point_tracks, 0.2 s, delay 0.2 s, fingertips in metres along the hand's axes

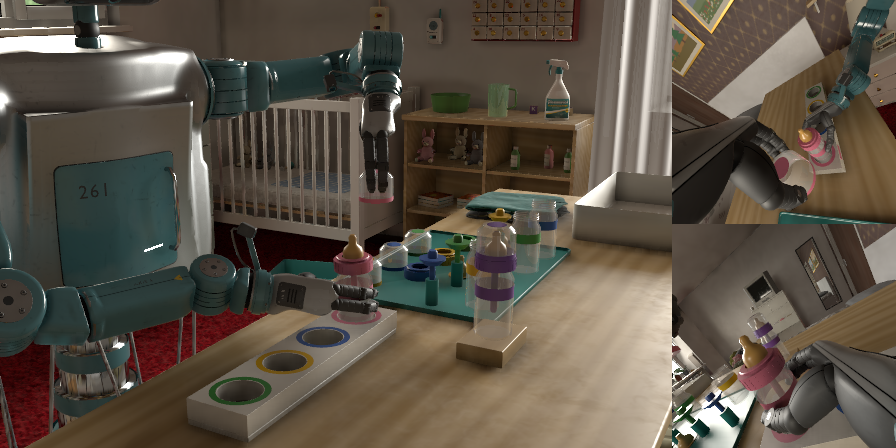R 29 105 1235, 69 7 72, 70 17 -69, 48, tips 15 15 124, 21 77 126, 5 79 126. L 61 -70 1289, 1 96 26, -1 -26 96, 46, tips 15 -14 124, 21 -75 125, 4 -76 126. Base. Camera 1291, -1 -97 -25
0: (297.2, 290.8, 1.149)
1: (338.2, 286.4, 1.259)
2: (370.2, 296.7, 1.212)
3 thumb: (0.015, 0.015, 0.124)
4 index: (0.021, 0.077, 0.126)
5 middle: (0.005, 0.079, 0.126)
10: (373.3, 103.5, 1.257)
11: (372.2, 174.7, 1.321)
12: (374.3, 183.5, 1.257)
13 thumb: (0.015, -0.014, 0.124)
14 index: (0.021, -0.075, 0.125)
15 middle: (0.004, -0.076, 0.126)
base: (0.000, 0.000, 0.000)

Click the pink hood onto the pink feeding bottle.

0: (297.1, 290.9, 1.148)
1: (341.4, 287.7, 1.253)
2: (366.3, 295.7, 1.217)
3 thumb: (0.016, 0.043, 0.118)
4 index: (0.021, 0.061, 0.123)
5 middle: (0.004, 0.068, 0.123)
10: (354.5, 111.6, 1.178)
11: (358.8, 188.2, 1.233)
12: (351.3, 195.7, 1.185)
13 thumb: (0.017, -0.040, 0.119)
14 index: (0.020, -0.058, 0.121)
15 middle: (0.004, -0.066, 0.123)
